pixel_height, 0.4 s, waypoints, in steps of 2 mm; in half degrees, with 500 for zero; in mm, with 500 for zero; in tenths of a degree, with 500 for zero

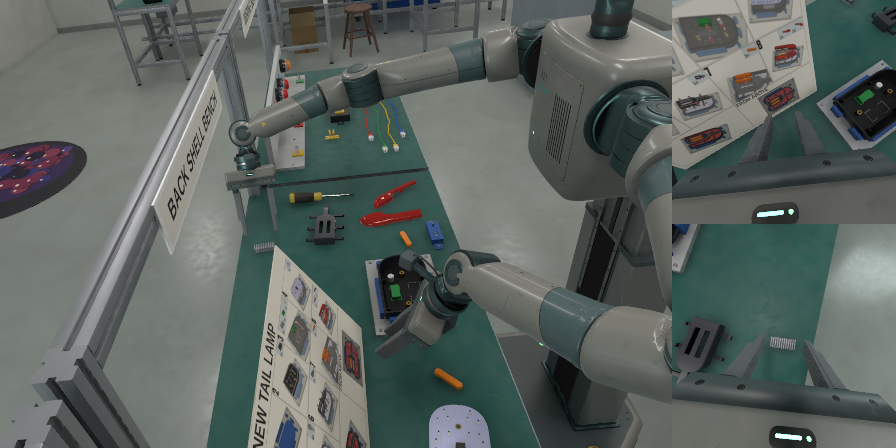R -282 785 1054, 6 91 -40, -99 0 -15, 72. L 28 734 599, -50 83 23, 40 -2 92, 40. Base. Camera 1705, -6 60 80, 100 10 0

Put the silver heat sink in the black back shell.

R262243436500501499500 L387340485 B500500500
